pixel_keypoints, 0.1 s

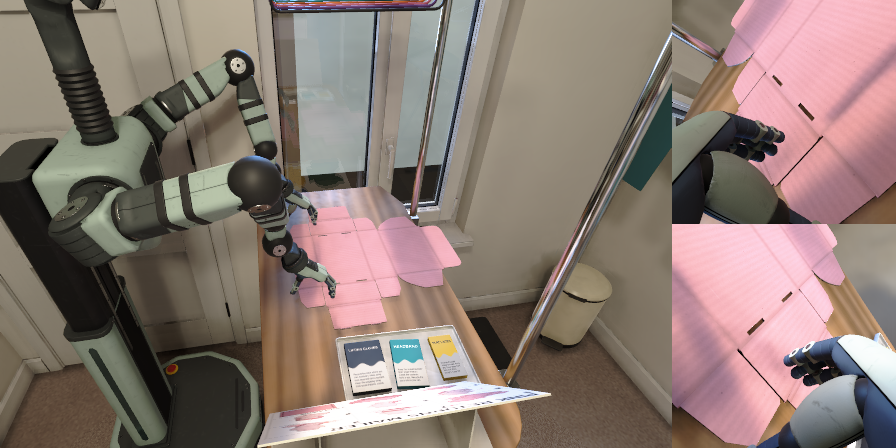R -63 174 1027, -12 81 58, 98 -1 22, 81, tips 12 -11 103, 18 89 104, 3 88 106, -11 90 102. L -118 -6 1263, -11 81 58, -98 3 -22, 81, tips 13 11 103, 18 -89 104, 3 -87 106, -11 -90 102. Base. Camera 1661, 1 -80 -60

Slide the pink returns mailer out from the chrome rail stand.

R501547492477600492514597493t500500500i500500500m500502499r500500500 L480440516462487516492486515t500500500m500498499 B500500500
